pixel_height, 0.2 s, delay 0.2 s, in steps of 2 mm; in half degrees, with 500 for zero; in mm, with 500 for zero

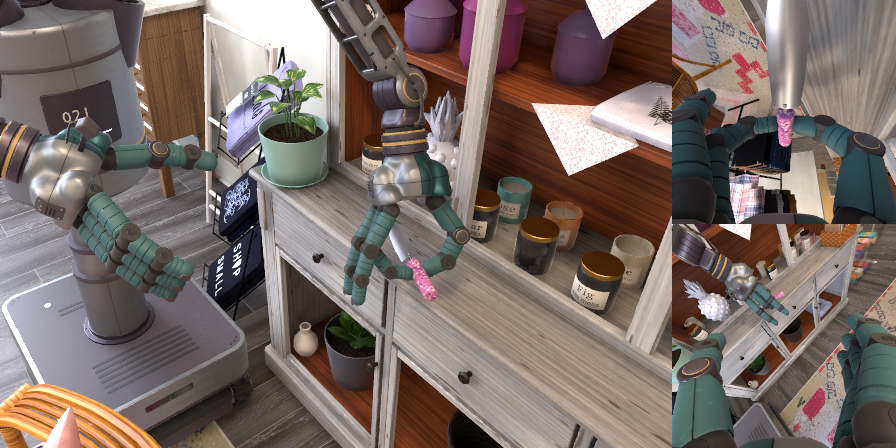R -234 542 791, 87 48 8, -8 30 -95, 202, tips 0 -119 232, 37 116 235, 0 116 235, -37 116 235. L 152 749 886, 11 90 -43, 97 -1 22, 18, tips 0 27 207, 37 -124 232, 0 -20 210, -37 -125 232. Camera 1580, 0 58 82, 100 0 0

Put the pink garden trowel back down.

R185214519500500500500 L465280412501466504485t500484491i500499500m500525486r500500500
